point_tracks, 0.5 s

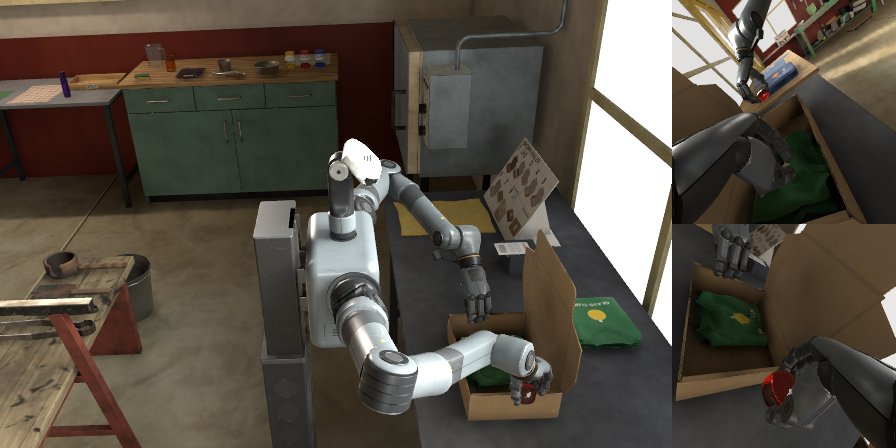R 443 393 1461, 7 86 50, 69 -40 60, 46, tips 16 13 124, 26 76 125, 6 76 125, -15 70 121. L 379 258 1741, 6 93 36, -16 -35 92, 8, tips 17 -34 124, 25 -59 125, 6 -59 125, -14 -59 121. Base. Camera 1210, -4 -87 -48
0: (527.9, 351.3, 1.401)
1: (516.3, 398.3, 1.441)
2: (530.7, 382.4, 1.481)
3: (0.016, 0.013, 0.124)
4: (0.026, 0.076, 0.125)
5: (0.006, 0.076, 0.125)
6: (-0.015, 0.070, 0.121)
10: (471.1, 276.5, 1.698)
11: (468.4, 312.7, 1.754)
12: (472.1, 317.6, 1.728)
13: (0.017, -0.034, 0.124)
14: (0.025, -0.059, 0.125)
15: (0.006, -0.059, 0.125)
16: (-0.014, -0.059, 0.121)
base: (0.000, 0.000, 0.000)

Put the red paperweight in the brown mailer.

0: (516.8, 329.0, 1.485)
1: (503.8, 370.9, 1.533)
2: (519.8, 363.3, 1.554)
3: (0.019, 0.034, 0.121)
4: (0.025, 0.063, 0.123)
5: (0.006, 0.069, 0.123)
10: (471.2, 276.5, 1.698)
11: (468.4, 312.7, 1.754)
12: (472.1, 317.6, 1.728)
13: (0.016, -0.035, 0.124)
15: (0.006, -0.060, 0.124)
